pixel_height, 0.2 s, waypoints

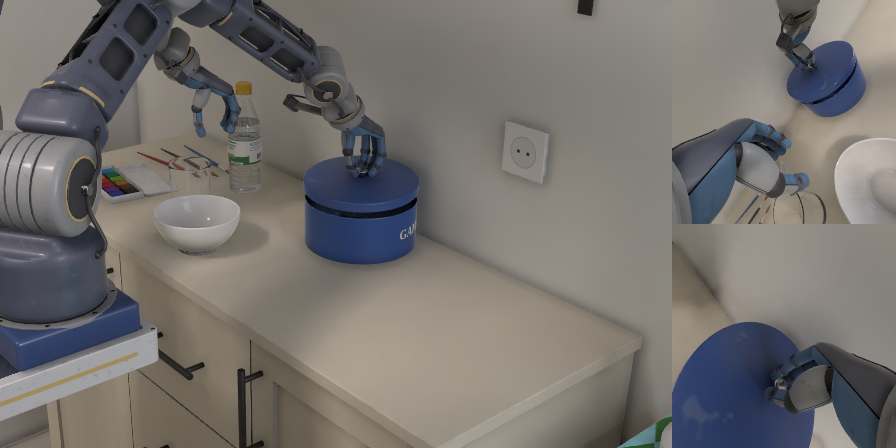R 53 623 1655, 0 100 0, 68 0 73, 10, tips 13 27 104, 18 48 105, 3 51 106, -11 44 102. L -196 564 1685, 0 100 0, -85 0 -52, 38, tips 12 -14 104, 18 -64 105, 3 -64 106, -10 -65 102. Camera 757, 1 40 92, 100 -2 0

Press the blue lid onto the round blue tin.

R359168135500500500490t500513496i499494498m501493497r500500500 L215127194500500500501t500501500i500500500m500500500r500500500
